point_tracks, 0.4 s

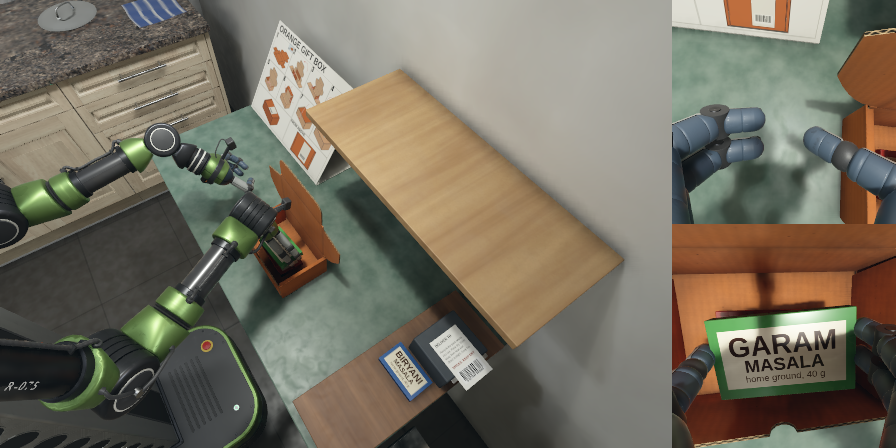R -140 51 974, 29 48 83, 60 58 -55, 104, tips 0 -61 146, 12 59 147, -12 59 147. L -232 -128 1017, 50 4 87, 61 70 -38, 26, tips 0 22 129, 12 -21 130, -12 -21 130. Base. Camera 925, 1 -53 -85
0: (258.6, 220.0, 0.875)
1: (267.9, 228.8, 1.008)
2: (293.1, 258.4, 0.940)
3: (0.000, -0.061, 0.146)
4: (0.012, 0.059, 0.147)
5: (-0.012, 0.059, 0.147)
10: (213.2, 167.6, 0.913)
11: (252.6, 180.5, 1.008)
12: (243.6, 169.3, 1.025)
13: (0.000, 0.022, 0.129)
14: (0.012, -0.021, 0.130)
15: (-0.012, -0.021, 0.130)
base: (0.000, 0.000, 0.000)

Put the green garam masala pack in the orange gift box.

0: (266.9, 229.6, 0.902)
1: (271.3, 234.6, 1.032)
2: (292.2, 264.1, 0.983)
3: (0.000, -0.046, 0.148)
4: (0.012, 0.047, 0.148)
5: (-0.012, 0.046, 0.148)
10: (213.3, 167.7, 0.913)
11: (252.7, 180.6, 1.008)
12: (243.6, 169.3, 1.025)
